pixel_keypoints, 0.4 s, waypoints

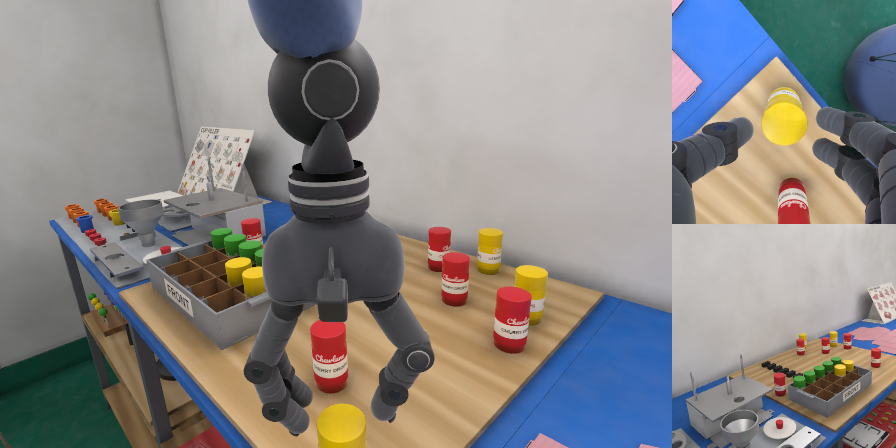R 4 157 364, 5 95 32, -100 3 6, 53, tips 0 -39 176, 15 37 178, -15 38 178. Base. Camera 388, -5 -95 -32

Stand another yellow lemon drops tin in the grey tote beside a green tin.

R499603514t500499500i500501500m500500500 B500500500
